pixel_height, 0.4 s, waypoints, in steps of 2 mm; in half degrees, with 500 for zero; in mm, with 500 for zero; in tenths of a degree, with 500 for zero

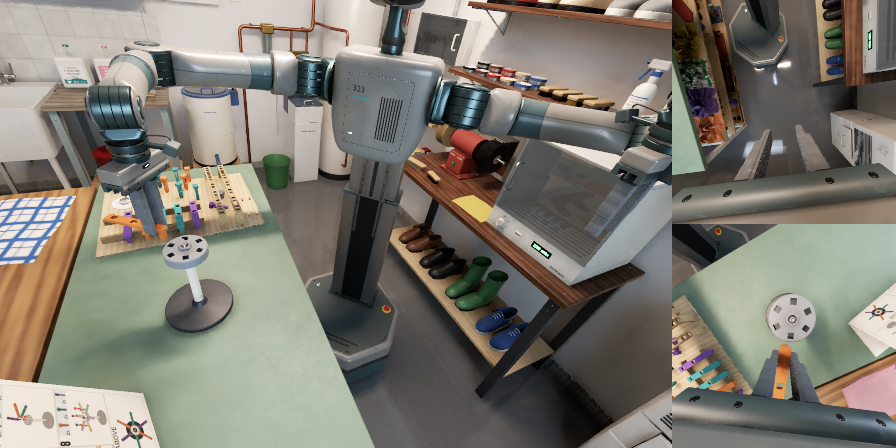R -365 457 544, 0 100 0, -21 0 -98, 21. L 573 324 487, 1 100 1, 91 -1 40, 44. Base. Camera 1595, 6 60 79, 100 -10 0

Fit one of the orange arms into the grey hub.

R160228569500491499492 L601225636500499500500
